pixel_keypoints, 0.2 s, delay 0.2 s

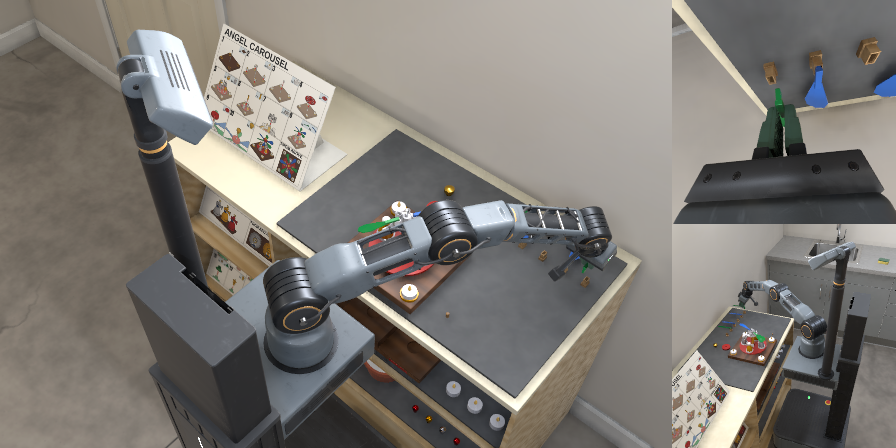R 587 80 1670, 32 38 87, -70 -53 48, 7. Base. Camera 1421, -2 -65 -76

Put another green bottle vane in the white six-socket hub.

R706494498717535492712526492 B500500500
